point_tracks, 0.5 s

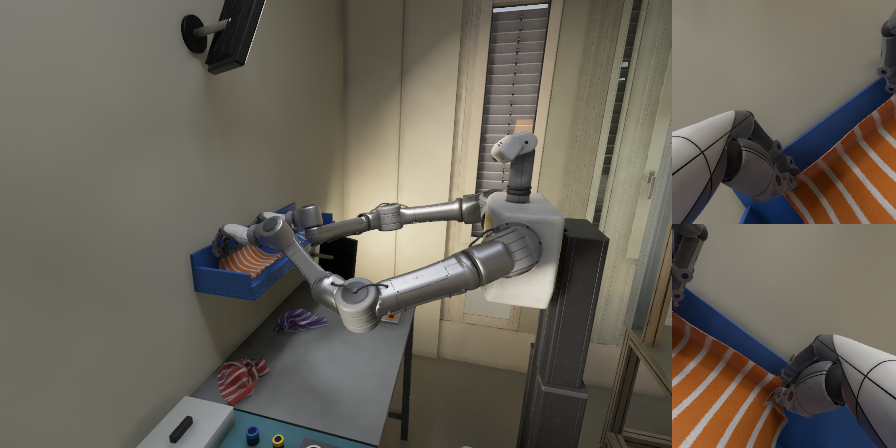R -298 54 1378, -59 72 36, -77 -64 1, 0, tips 19 55 132, 25 68 135, 7 57 136, -11 57 132. L -361 91 1194, -56 70 43, 74 67 -12, 0, tips 17 -43 135, 26 -53 135, 6 -53 136, -11 -52 131. Base. Camera 831, -1 -96 -28
0: (271.5, 214.0, 1.335)
1: (256.4, 239.4, 1.378)
2: (252.2, 236.0, 1.378)
3: (0.019, 0.055, 0.132)
4: (0.025, 0.068, 0.135)
5: (0.007, 0.057, 0.136)
6: (-0.011, 0.057, 0.132)
10: (239.4, 225.1, 1.142)
11: (224.6, 253.4, 1.193)
12: (220.2, 249.2, 1.195)
13: (0.017, -0.043, 0.135)
14: (0.026, -0.053, 0.135)
15: (0.006, -0.053, 0.136)
16: (-0.011, -0.052, 0.131)
base: (0.000, 0.000, 0.000)

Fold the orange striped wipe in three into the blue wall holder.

0: (274.9, 214.1, 1.336)
1: (261.7, 241.3, 1.375)
2: (257.2, 238.3, 1.375)
3: (0.020, 0.070, 0.125)
4: (0.023, 0.057, 0.132)
5: (0.006, 0.049, 0.132)
10: (244.2, 226.4, 1.137)
11: (231.9, 256.7, 1.186)
12: (227.2, 252.8, 1.189)
13: (0.020, -0.066, 0.125)
14: (0.022, -0.039, 0.130)
15: (0.006, -0.045, 0.132)
